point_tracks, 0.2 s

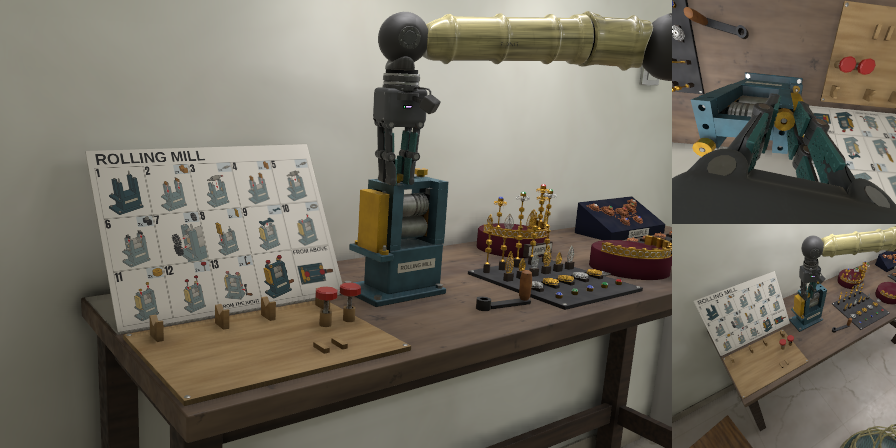R 107 -91 1225, -4 97 22, -92 5 -38, 22. Base. Camera 400, 4 -98 -22
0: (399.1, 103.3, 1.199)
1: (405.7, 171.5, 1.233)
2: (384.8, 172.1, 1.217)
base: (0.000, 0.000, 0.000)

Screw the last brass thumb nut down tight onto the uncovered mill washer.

0: (398.9, 103.0, 1.197)
1: (408.1, 171.2, 1.234)
2: (382.2, 172.0, 1.214)
